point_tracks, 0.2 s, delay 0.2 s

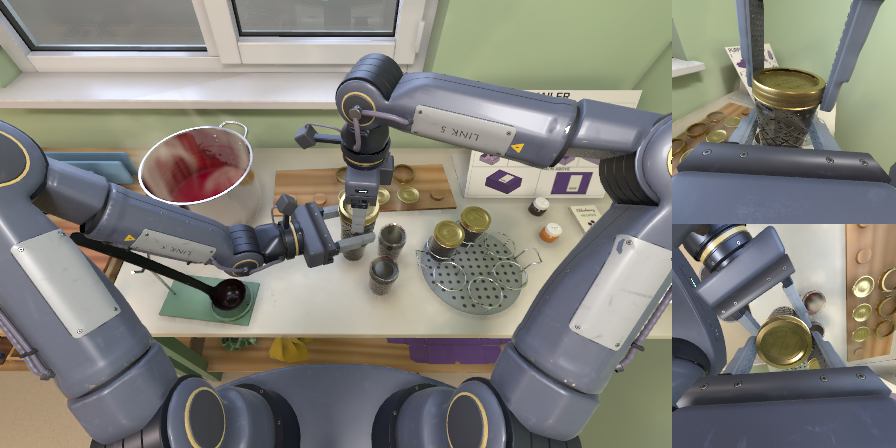R 41 -30 573, 0 58 81, 10 -81 58, 73. L 46 -2 616, 92 -21 32, 36 76 -54, 64. Base. Head 0 54. Camera 755, 0 -58 -82
0: (363.2, 155.4, 0.476)
1: (356.9, 227.6, 0.547)
2: (359.8, 186.8, 0.600)
10: (298.7, 236.0, 0.577)
11: (368.3, 239.4, 0.593)
12: (350.6, 206.1, 0.639)
base: (0.000, 0.000, 0.000)
head: (-0.001, 0.951)

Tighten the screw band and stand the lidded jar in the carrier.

0: (363.0, 155.1, 0.475)
1: (340.6, 218.4, 0.557)
2: (374.9, 194.5, 0.589)
10: (299.1, 236.6, 0.577)
11: (367.6, 237.9, 0.596)
12: (352.0, 208.2, 0.635)
head: (0.002, 0.950)
